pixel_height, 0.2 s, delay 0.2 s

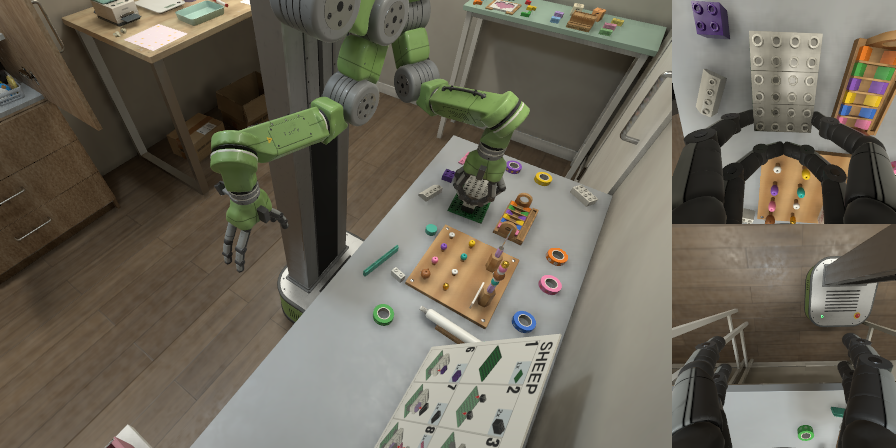R -181 684 529, 0 100 0, 58 0 81, 126, tips 18 -74 147, 18 74 147, -18 74 147, -18 -74 147. L 356 716 695, 0 100 0, 87 0 -49, 56, tips 18 35 146, 18 -38 146, -18 -5 139, -18 5 139. Base. Camera 786, 0 76 65, 100 0 0

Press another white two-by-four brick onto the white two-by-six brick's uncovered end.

R256240102 L471198065500500500496t500501500i500500500m500500500r500500500
